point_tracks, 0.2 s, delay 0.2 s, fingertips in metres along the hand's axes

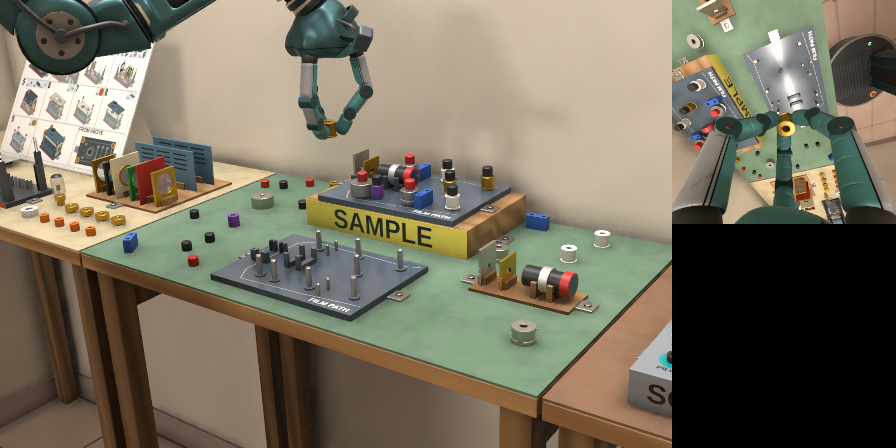R -9 -130 1114, 6 94 35, -100 7 -1, 17, tips 0 -15 152, 17 10 152, -13 8 152. Base. Camera 480, -6 -94 -35
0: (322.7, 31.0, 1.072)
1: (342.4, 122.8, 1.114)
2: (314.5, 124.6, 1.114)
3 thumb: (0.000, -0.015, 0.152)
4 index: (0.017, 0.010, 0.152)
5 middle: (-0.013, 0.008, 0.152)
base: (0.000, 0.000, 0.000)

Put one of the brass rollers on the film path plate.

0: (343.4, 31.0, 1.050)
1: (357.2, 125.1, 1.091)
2: (340.4, 126.2, 1.091)
3 thumb: (0.000, -0.008, 0.148)
4 index: (0.007, 0.004, 0.147)
5 middle: (-0.003, 0.002, 0.147)
